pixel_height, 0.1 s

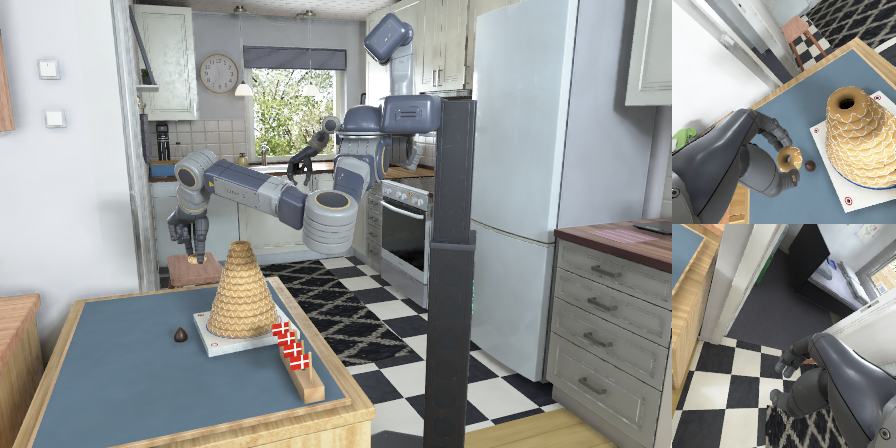R -133 257 1804, -1 100 0, -100 -1 8, 23, tips 15 28 124, 24 66 125, 6 65 125, -10 40 66, -22 39 60. L -318 319 1081, 0 100 0, 50 0 -87, 32, tips 15 -22 124, 24 -68 125, 6 -69 125, -10 -42 56, -22 -42 51. Base. Camera 547, 0 22 97, 100 1 0

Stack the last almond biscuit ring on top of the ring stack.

R299181291500500500499t500500500i500500500m500500500r500500499l500500500 L212238259501508499485t501486497i499506498m500506498r500498499l500500500 B500500500
